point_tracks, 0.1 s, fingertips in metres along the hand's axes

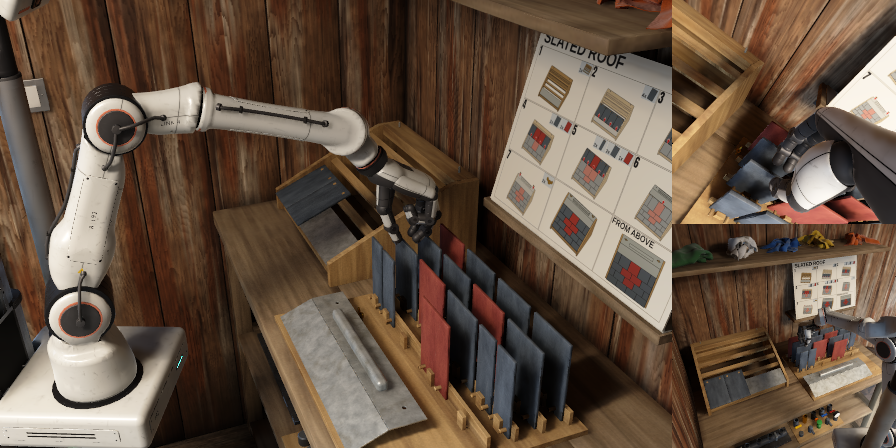R 147 19 1528, 5 88 47, 95 -19 26, 18, tips 21 47 176, 33 86 178, 9 86 178, -14 57 94, -30 55 85. Base. Camera 928, -4 -89 -46
0: (404.9, 180.2, 1.472)
1: (396.7, 233.9, 1.523)
2: (413.3, 230.4, 1.533)
3 thumb: (0.021, 0.047, 0.176)
4 index: (0.033, 0.086, 0.178)
5 middle: (0.009, 0.086, 0.178)
6 ring: (-0.014, 0.057, 0.094)
7 little: (-0.030, 0.055, 0.085)
base: (0.000, 0.000, 0.000)

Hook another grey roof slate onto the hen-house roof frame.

0: (404.8, 181.6, 1.473)
1: (396.8, 235.2, 1.524)
2: (413.4, 231.7, 1.534)
3 thumb: (0.021, 0.046, 0.176)
6 ring: (-0.014, 0.058, 0.093)
7 little: (-0.030, 0.055, 0.084)
